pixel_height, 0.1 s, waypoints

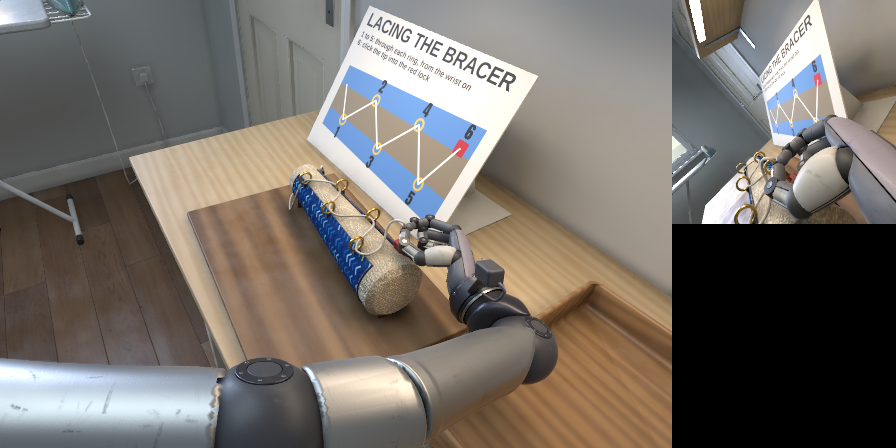R 88 381 453, -88 -2 48, 48 -1 88, 0, tips 15 32 91, 16 44 92, 5 38 53, -8 36 47. Base. Camera 509, 1 63 77, 100 -1 0

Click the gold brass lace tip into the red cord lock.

R400233121t503519487i504484487m500500500r500500500 B500500500
